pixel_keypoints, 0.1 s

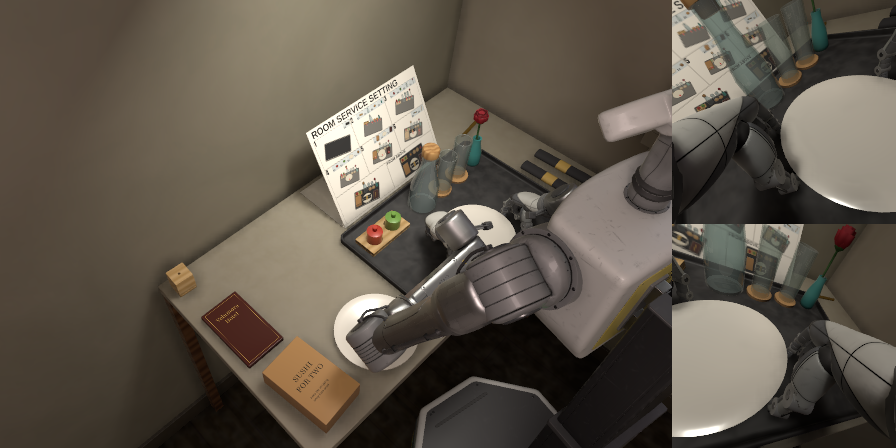R 491 5 1616, -16 67 72, -25 -74 62, 49, tips 11 6 134, 16 95 135, 7 47 78, -11 43 69. L 297 49 1580, 17 60 78, 31 72 -62, 49, tips 11 -6 134, 16 -95 135, 7 -47 78, -11 -44 69. Base. Camera 1282, 0 -63 -78

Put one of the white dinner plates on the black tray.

R694450494682511493670481496t500497500i501505500m500500502r500500502 L604482492611537491598507495t499503500i500497500m500500502r500500502 B500500500
